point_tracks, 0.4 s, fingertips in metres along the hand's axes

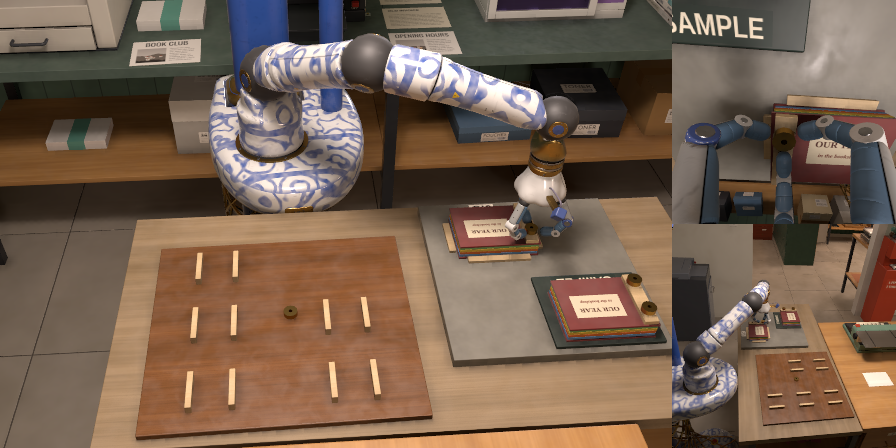R 369 13 1398, 0 76 65, -92 -25 29, 33, tips 0 -25 133, 22 12 133, -21 12 132. Base. Camera 995, 0 -75 -66
0: (540.8, 179.6, 1.320)
1: (543.5, 233.3, 1.391)
2: (515.4, 226.3, 1.406)
3 thumb: (0.000, -0.025, 0.133)
4 index: (0.022, 0.012, 0.133)
5 middle: (-0.021, 0.012, 0.132)
base: (0.000, 0.000, 0.000)

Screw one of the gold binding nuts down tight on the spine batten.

0: (540.9, 179.9, 1.320)
1: (540.4, 233.0, 1.392)
2: (518.6, 227.0, 1.405)
3 thumb: (0.000, -0.019, 0.133)
4 index: (0.016, 0.010, 0.133)
5 middle: (-0.017, 0.010, 0.132)
